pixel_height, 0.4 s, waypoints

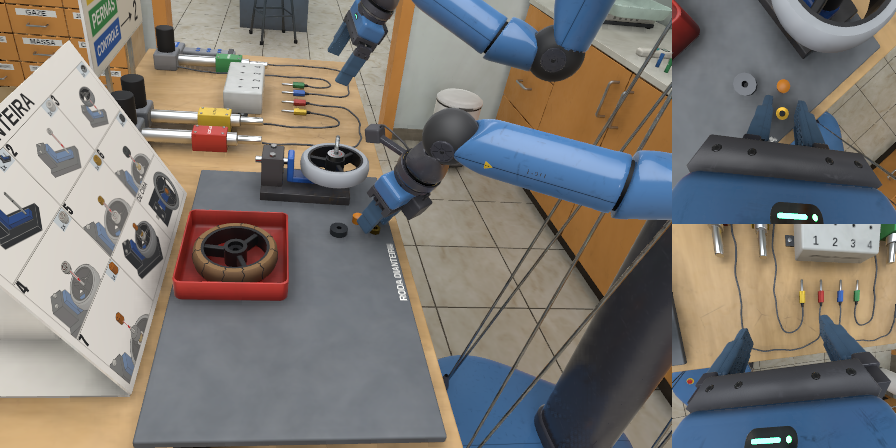R 44 369 1090, -42 89 18, -19 -28 94, 94. L 113 496 708, -31 88 35, 74 0 67, 32. Camera 532, 6 59 81, 100 -10 0

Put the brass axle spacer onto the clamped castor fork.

R339062162 L373221029499500500468
